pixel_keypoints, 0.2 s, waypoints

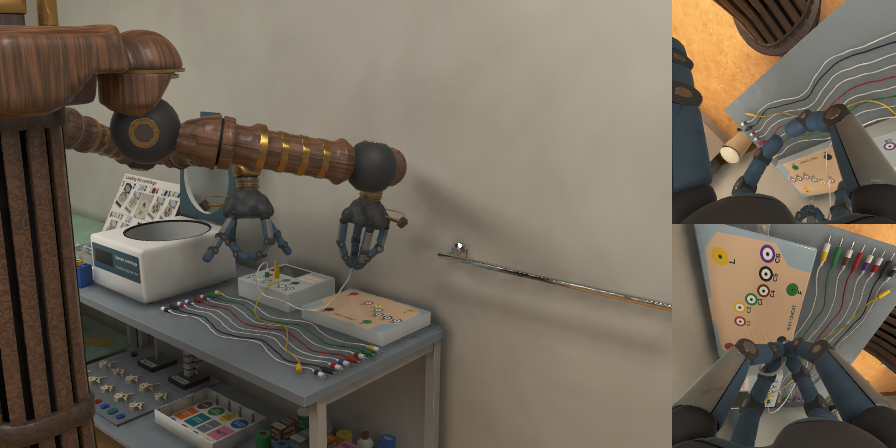R 56 104 1946, -19 96 21, -96 -14 -23, 5, tips 0 -11 178, 11 0 178, 0 14 178, -14 0 179. L -218 93 1834, 3 100 0, -80 2 60, 11, tips 0 16 163, 145 0 159, 0 -16 163, -146 0 157. Base. Camera 755, -1 -97 -24

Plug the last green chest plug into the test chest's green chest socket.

R536494508536559509530559508t500536471i452500454m500452455r550500453 L417486481414554492422557486t500499500i502500498m500499500r500500500 B500500500
